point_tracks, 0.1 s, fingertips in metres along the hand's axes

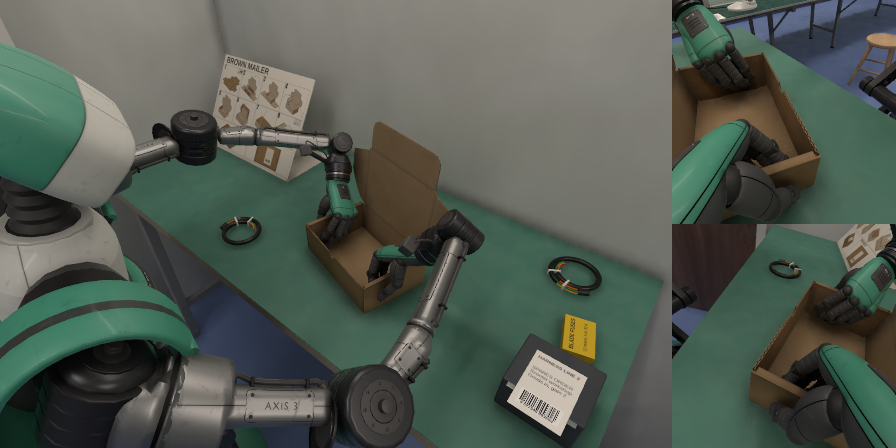R 88 140 821, -24 89 39, -60 -45 66, 4, tips 18 40 122, 20 58 125, 4 58 124, -13 58 121, -28 56 109. L -36 29 976, -44 81 38, -50 -58 64, 5, tips 16 -33 124, 20 -53 124, 4 -54 125, -13 -53 122, -28 -53 110. Base. Camera 668, -5 -77 -63
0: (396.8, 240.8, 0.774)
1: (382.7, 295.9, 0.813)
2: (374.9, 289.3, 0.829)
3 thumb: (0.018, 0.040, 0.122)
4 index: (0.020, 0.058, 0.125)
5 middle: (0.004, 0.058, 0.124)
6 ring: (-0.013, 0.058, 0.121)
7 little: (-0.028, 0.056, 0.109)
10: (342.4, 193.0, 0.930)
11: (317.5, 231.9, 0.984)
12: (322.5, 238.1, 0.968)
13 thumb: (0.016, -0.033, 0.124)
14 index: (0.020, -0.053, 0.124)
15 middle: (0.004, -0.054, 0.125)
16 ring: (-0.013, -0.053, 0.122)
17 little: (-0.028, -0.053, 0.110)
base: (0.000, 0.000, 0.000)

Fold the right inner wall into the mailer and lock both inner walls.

0: (397.6, 241.0, 0.776)
1: (383.1, 295.7, 0.815)
2: (376.4, 290.0, 0.829)
3 thumb: (0.022, 0.065, 0.109)
4 index: (0.020, 0.040, 0.117)
5 middle: (0.005, 0.049, 0.119)
6 ring: (-0.012, 0.056, 0.120)
10: (336.7, 191.8, 0.927)
11: (316.0, 232.6, 0.983)
12: (320.1, 237.3, 0.970)
13 thumb: (0.016, -0.047, 0.120)
14 index: (0.020, -0.049, 0.123)
15 middle: (0.004, -0.052, 0.123)
16 ring: (-0.013, -0.051, 0.121)
17 little: (-0.028, -0.052, 0.109)
base: (0.000, 0.000, -0.001)
